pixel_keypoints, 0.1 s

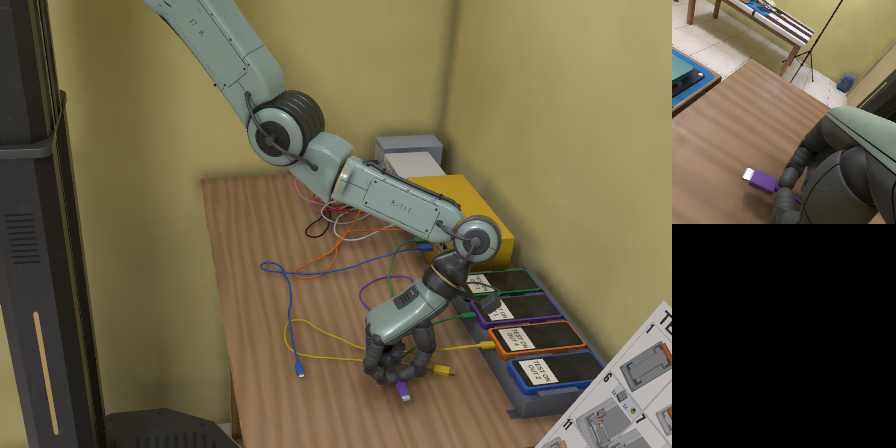R 96 249 1222, -1 92 40, -98 7 -18, 0, tips 22 47 129, 25 64 131, 8 52 86, -13 49 76. Base. Camera 830, 5 -87 -49

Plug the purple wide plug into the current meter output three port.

R563630485566729485554731485t501505498i500496498m500500499r500500499 B500500500
